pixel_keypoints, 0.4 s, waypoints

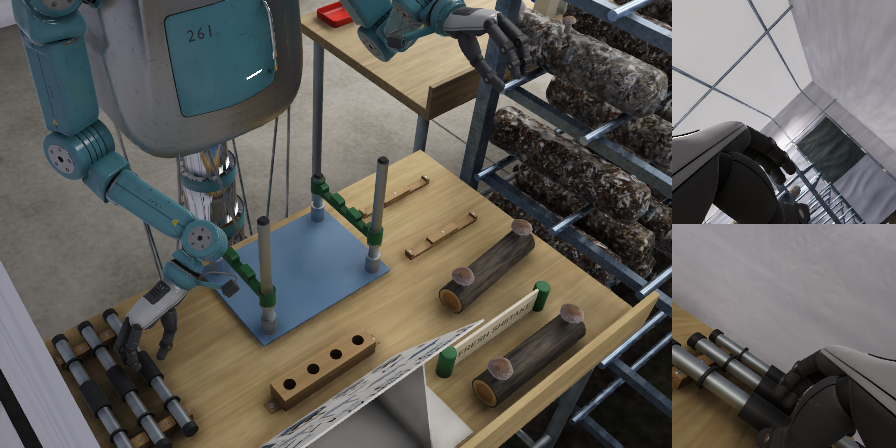R -323 228 1206, -16 91 38, -72 15 -67, 35, tips 15 22 124, 23 71 125, 6 72 126. L 262 -225 1070, 49 87 -4, -38 25 89, 33, tips 15 -23 124, 24 -71 126, 7 -70 125. Base. Camera 1066, 3 -71 -70

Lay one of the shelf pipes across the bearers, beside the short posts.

R316619505327701507296717504t500500500m500500500 L631177500i500500500m500500500 B500500500
